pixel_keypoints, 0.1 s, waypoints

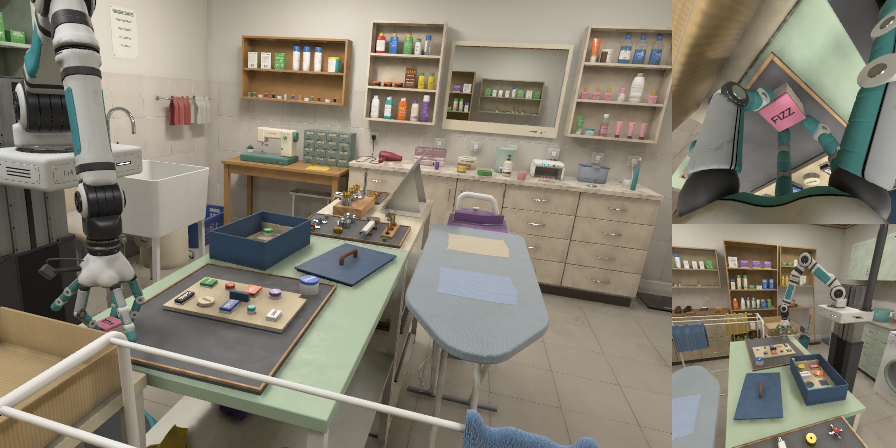R -460 196 936, -7 96 27, 46 -21 86, 47, tips 0 -31 147, 113 -37 129, 19 26 147, -18 25 148, -113 -36 129. Base. Camera 519, 7 -96 -27

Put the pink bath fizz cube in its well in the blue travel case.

R270560500263650508285635493t500504499m499498499r502497499l501500500 B500500500
